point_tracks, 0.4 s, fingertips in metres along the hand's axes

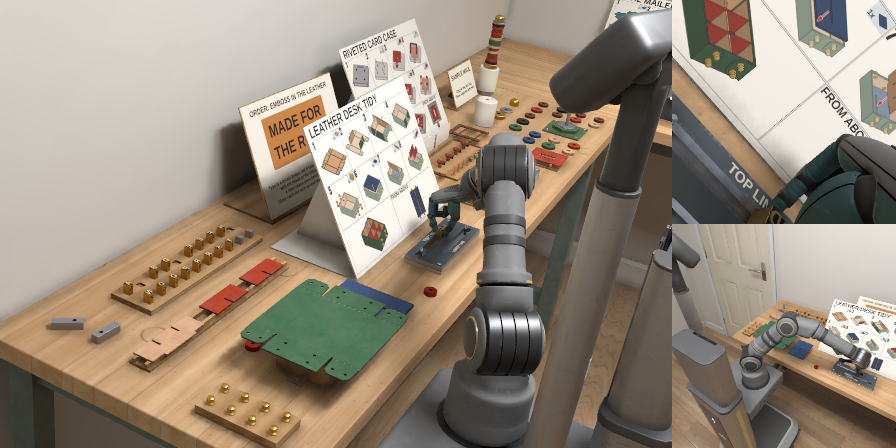R 213 10 1902, -9 85 52, -85 -34 41, 4, tips 13 27 104, 13 49 106, 5 38 53. Base. Camera 887, 12 -88 -46
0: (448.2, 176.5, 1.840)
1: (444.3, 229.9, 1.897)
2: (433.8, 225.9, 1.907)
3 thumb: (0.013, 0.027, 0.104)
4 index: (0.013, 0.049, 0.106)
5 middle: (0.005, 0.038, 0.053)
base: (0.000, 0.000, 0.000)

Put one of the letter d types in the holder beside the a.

0: (447.8, 176.1, 1.840)
1: (444.9, 229.9, 1.896)
2: (432.4, 225.2, 1.908)
3 thumb: (0.013, 0.024, 0.105)
4 index: (0.013, 0.052, 0.106)
